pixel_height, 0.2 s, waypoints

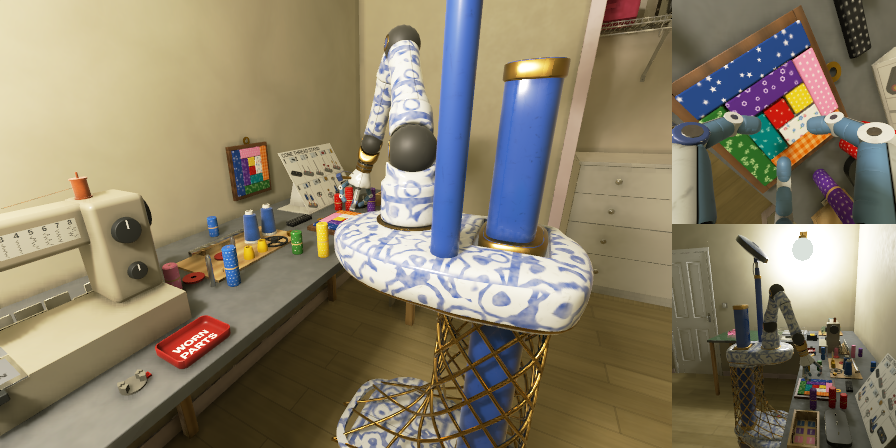R 48 352 1190, -29 94 18, 9 -16 98, 56, tips 0 -36 137, 31 18 137, -31 18 137. Base. Camera 437, -1 34 94, 100 4 0

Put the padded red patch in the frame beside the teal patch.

R351195123500500500520t500489509i511506509m491505509 B500500500
